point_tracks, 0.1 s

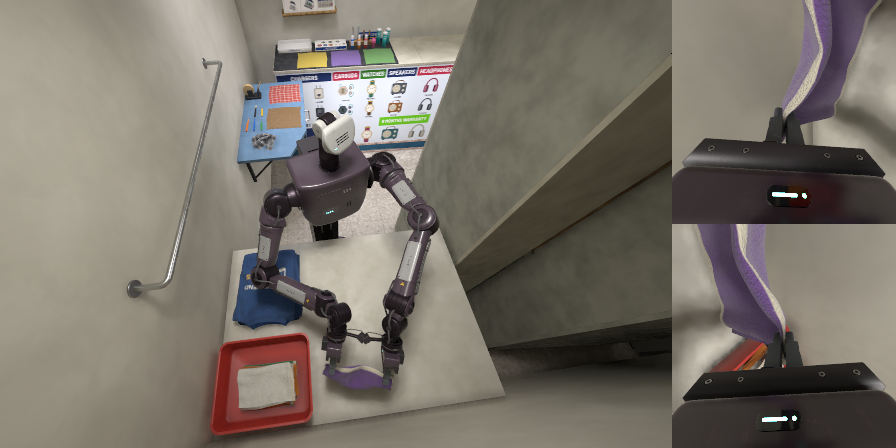R -13 505 847, -11 98 16, -11 15 -98, 5. L 168 529 829, -11 98 16, 11 -15 98, 5. Base. Camera 1212, -2 -52 -85
0: (335.1, 337.3, 0.828)
1: (331.7, 366.1, 0.859)
2: (330.8, 371.4, 0.834)
10: (389.7, 346.9, 0.810)
11: (384.2, 375.9, 0.841)
12: (384.9, 381.6, 0.817)
base: (0.000, 0.000, 0.000)

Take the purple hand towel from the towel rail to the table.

0: (335.5, 335.7, 0.843)
1: (332.1, 364.1, 0.874)
2: (331.4, 368.3, 0.854)
10: (389.2, 345.3, 0.825)
11: (383.8, 374.0, 0.856)
12: (384.3, 378.4, 0.836)
